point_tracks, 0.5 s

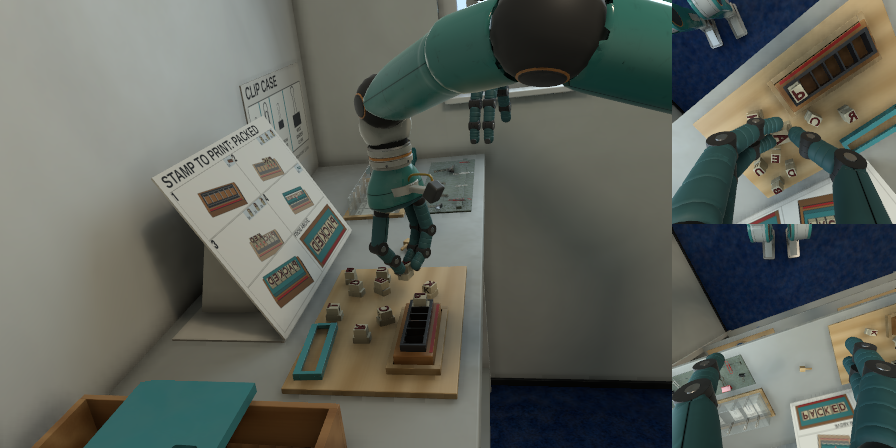R 272 -172 990, 15 93 35, -50 37 -78, 126, tips 0 -75 146, 12 74 147, -12 74 147. L 101 55 839, 17 93 33, -78 33 -53, 8, tips 0 13 145, 12 -9 144, -12 -15 147. Camera 446, -15 -93 -35
0: (489.3, 50.7, 0.949)
1: (504.7, 113.3, 1.048)
2: (480.5, 133.4, 0.933)
3: (0.000, -0.075, 0.146)
4: (0.012, 0.074, 0.147)
5: (-0.012, 0.074, 0.147)
10: (393.2, 182.2, 0.799)
11: (397.4, 264.3, 0.831)
12: (411.3, 257.2, 0.846)
13: (0.000, 0.013, 0.145)
14: (0.012, -0.009, 0.144)
15: (-0.012, -0.015, 0.147)

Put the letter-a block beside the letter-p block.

0: (489.4, 50.6, 0.949)
1: (504.7, 113.1, 1.047)
2: (480.5, 133.3, 0.933)
10: (396.5, 183.5, 0.777)
11: (401.5, 267.6, 0.809)
12: (415.7, 265.7, 0.806)
13: (0.000, 0.007, 0.143)
15: (-0.012, -0.006, 0.144)
